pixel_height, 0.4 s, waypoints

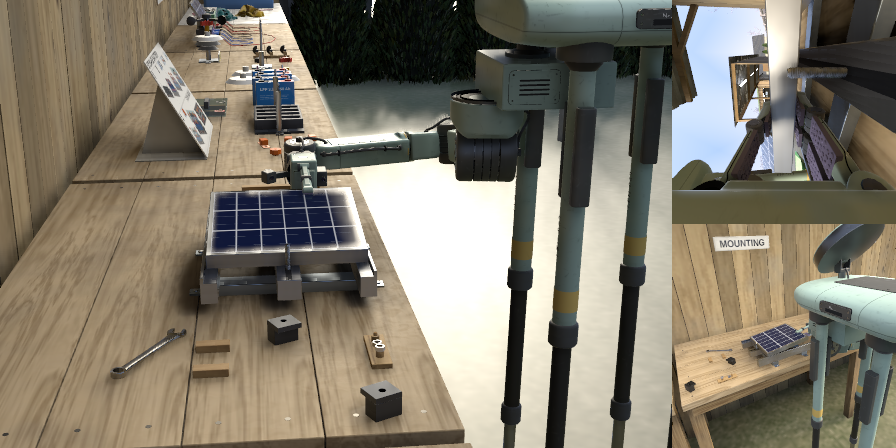R -60 500 1730, 10 9 -99, -1 100 8, 25. Base. Camera 599, 0 31 95, 100 1 0

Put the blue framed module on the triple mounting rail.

R307199094498500501477 B500500500
